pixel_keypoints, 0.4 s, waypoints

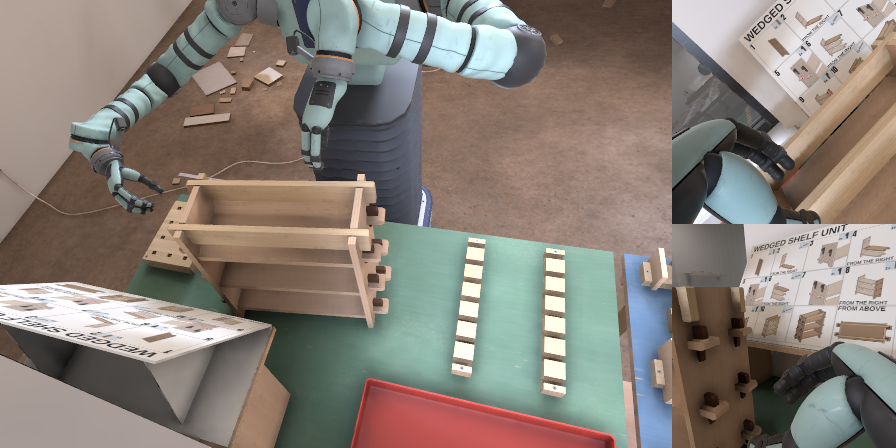R -386 -56 941, 87 42 27, -8 66 -74, 40, tips 13 13 104, 18 66 105, 3 65 105. L -27 -117 718, 4 64 76, 26 -74 62, 39, tips 13 -13 104, 18 -65 106, 3 -65 105. Base. Camera 1692, -15 -57 -81

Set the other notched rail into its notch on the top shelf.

R260422501323448499313471504t500500500i500500500m500500500 L569291521557375517546407509t500501500i500500500m500500500 B500500500
